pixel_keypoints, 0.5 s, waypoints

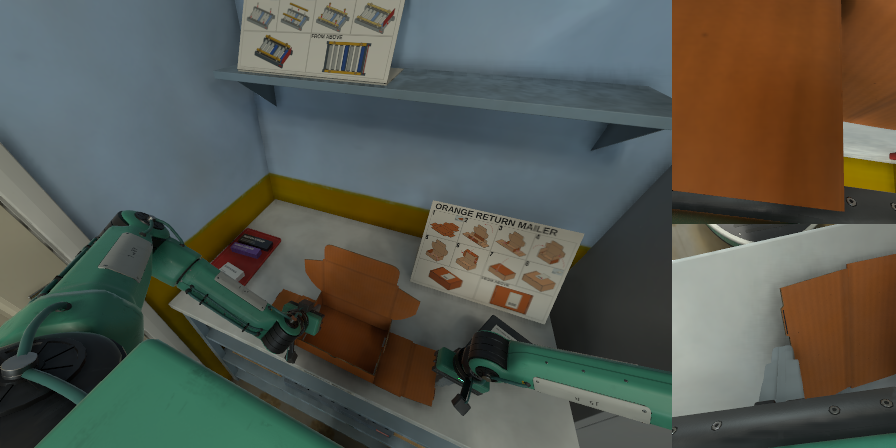R 271 405 653, -18 68 71, -89 -42 18, 0. L -64 264 797, 32 3 95, -91 -27 31, 2. Base. Camera 766, 0 -75 -66

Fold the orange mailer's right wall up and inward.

R625712507609738502598729506 L462644506478623503481625507 B500500500
